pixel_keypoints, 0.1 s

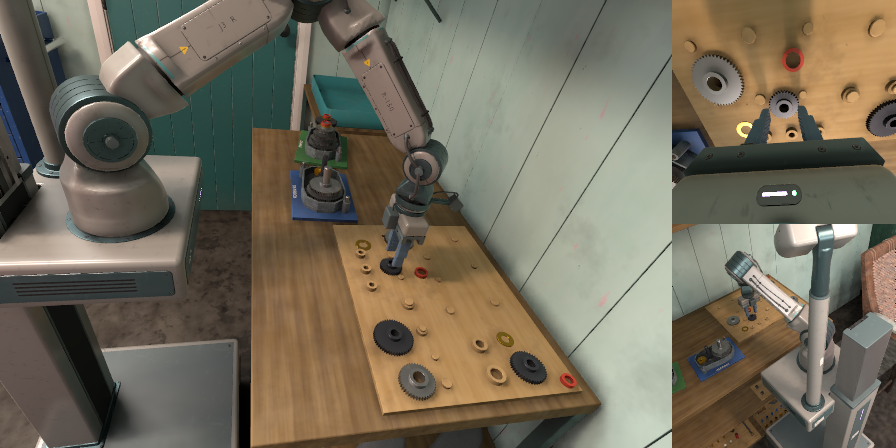R 128 65 802, -16 79 59, 14 61 -78, 39. Base. Camera 1341, 15 -79 -59

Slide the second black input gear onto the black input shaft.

R571478503554531502561558503 B500500500
